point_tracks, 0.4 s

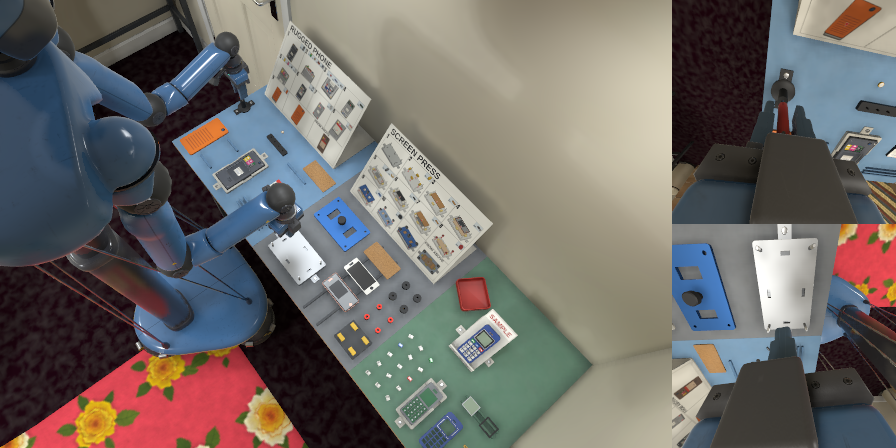R -141 23 1377, 0 41 91, -68 67 -30, 0. L -342 -473 1644, 0 40 92, 62 72 -31, 28. Base. Camera 1407, 0 -40 -92
0: (283.9, 213.8, 1.267)
1: (290.2, 228.5, 1.380)
2: (285.5, 233.0, 1.374)
10: (232.9, 67.0, 1.534)
11: (243.3, 95.2, 1.636)
12: (235.8, 86.7, 1.651)
base: (0.000, 0.000, 0.000)

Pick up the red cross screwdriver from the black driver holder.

0: (283.8, 213.8, 1.267)
1: (290.3, 228.5, 1.380)
2: (285.4, 233.0, 1.374)
10: (232.9, 67.0, 1.534)
11: (241.2, 92.7, 1.640)
12: (238.0, 89.1, 1.647)
